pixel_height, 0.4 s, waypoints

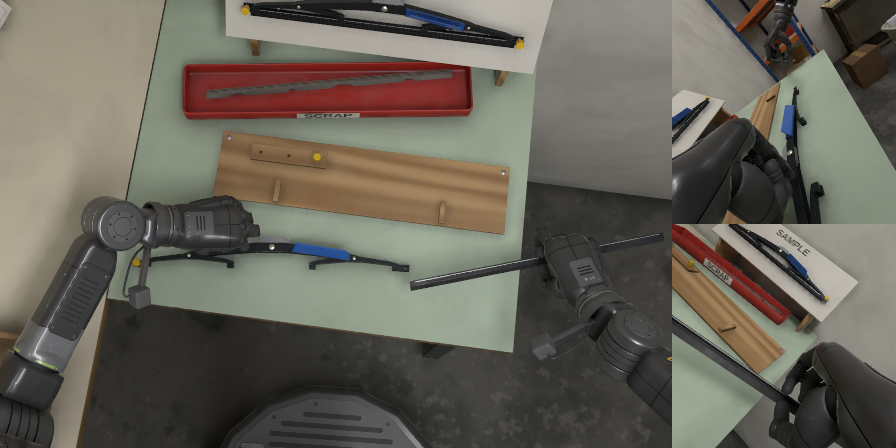R 311 1230 245, -15 95 26, -21 -29 94, 2, tips 18 34 107, 18 57 108, 7 44 64, -10 42 58, -22 41 52. L -137 1249 270, 30 95 4, -95 30 -10, 0, tips 21 -44 80, 17 -47 124, 6 -43 74, -10 -41 66, -23 -38 60. Base. Camera 1272, 0 97 24, 100 0 0

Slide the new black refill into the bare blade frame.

R558266030477519492498t500503498i500497498m500500499r500500499l500500500 L242246016499500501500t500499500i499498500m500500500r500500500l500500501 B500500500
